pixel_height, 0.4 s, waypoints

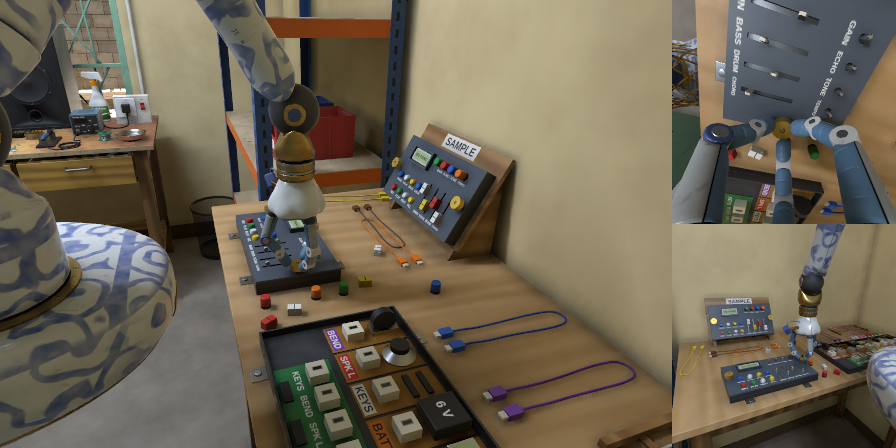R -59 375 641, 0 100 1, 100 0 7, 20, tips 0 -19 145, 14 9 144, -16 8 145. Base. Camera 426, 1 43 90, 100 -1 0

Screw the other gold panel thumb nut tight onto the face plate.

R297259051500391500499t500501500i499499500m499500500 B500500500
